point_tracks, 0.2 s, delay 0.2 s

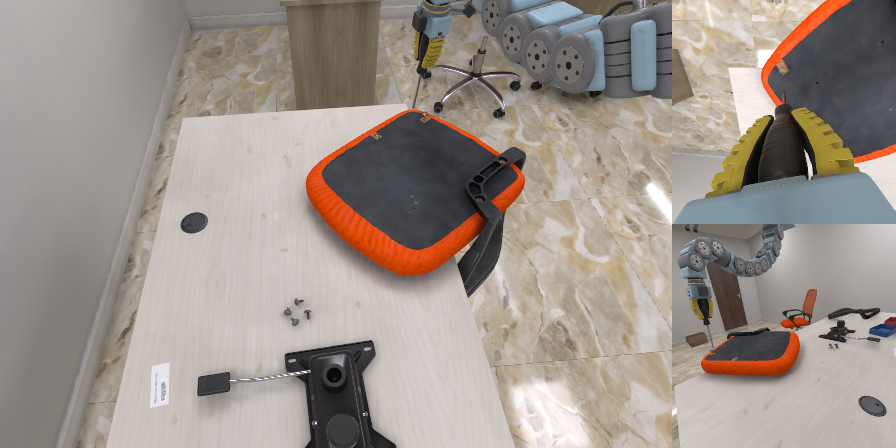R 226 -420 1073, -2 56 83, 36 78 -52, 18. Base. Camera 854, -2 -63 -78
0: (433.0, 14.3, 0.974)
1: (419.5, 55.6, 1.083)
2: (426.4, 64.0, 1.063)
base: (0.000, 0.000, 0.000)

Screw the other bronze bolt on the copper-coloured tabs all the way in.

0: (443.2, 6.2, 0.980)
1: (429.8, 52.0, 1.080)
2: (437.5, 55.6, 1.070)
